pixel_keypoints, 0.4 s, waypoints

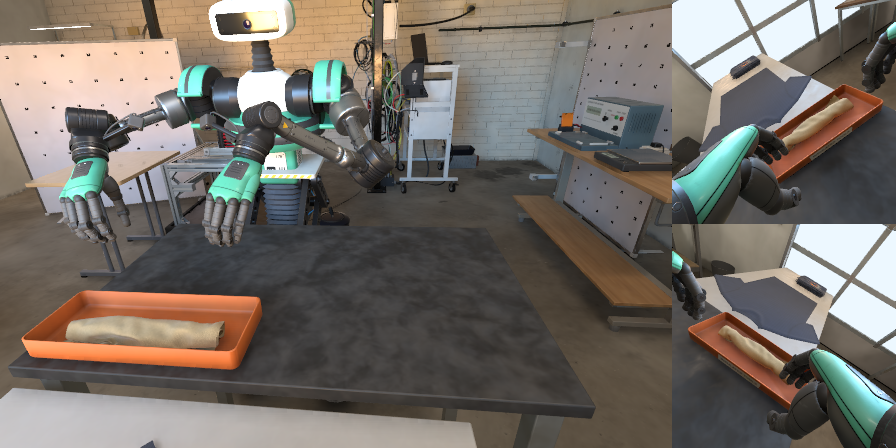R -426 7 691, 25 88 41, 3 42 -91, 48, tips 15 15 124, 21 79 125, 4 78 125, -12 79 122, -28 80 109. L -208 11 668, -16 87 47, 24 -43 87, 49, tips 15 -15 125, 21 -78 126, 4 -79 126, -12 -79 121, -27 -81 109. Base. Camera 438, -4 -91 -42

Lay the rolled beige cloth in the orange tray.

done
